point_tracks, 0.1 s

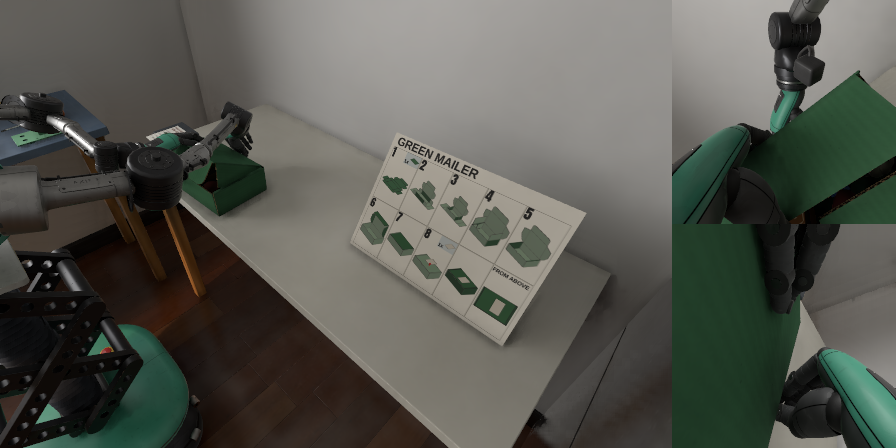R -292 -223 1166, 25 51 83, -70 -50 51, 0, tips 15 44 124, 21 52 126, 5 50 125, -12 50 122, -28 53 109. L -412 -180 1061, 39 32 86, -55 83 -6, 96, tips 14 16 122, 21 -107 124, 4 -108 125, -13 -107 121, -28 -103 103. Base. Camera 1477, 1 -75 -66
0: (224.1, 125.0, 1.066)
1: (244.7, 153.8, 1.160)
2: (241.1, 151.2, 1.171)
3: (0.015, 0.044, 0.124)
4: (0.021, 0.052, 0.126)
5: (0.005, 0.050, 0.125)
6: (-0.012, 0.050, 0.122)
7: (-0.028, 0.053, 0.109)
10: (158.2, 139.2, 0.958)
11: (180.4, 177.3, 1.058)
12: (203.3, 144.1, 1.064)
13: (0.014, 0.016, 0.122)
14: (0.021, -0.107, 0.124)
15: (0.004, -0.108, 0.125)
16: (-0.013, -0.107, 0.121)
17: (-0.028, -0.103, 0.103)
base: (0.000, 0.000, 0.000)

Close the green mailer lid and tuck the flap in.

0: (223.2, 125.5, 1.066)
1: (243.9, 154.2, 1.160)
2: (240.2, 151.7, 1.171)
3: (0.016, 0.054, 0.120)
4: (0.021, 0.044, 0.123)
5: (0.005, 0.047, 0.123)
7: (-0.028, 0.054, 0.109)
10: (165.7, 128.9, 0.960)
11: (184.6, 169.2, 1.056)
12: (209.0, 137.5, 1.069)
13: (0.014, 0.006, 0.125)
14: (0.021, -0.105, 0.124)
15: (0.005, -0.105, 0.126)
17: (-0.028, -0.104, 0.103)
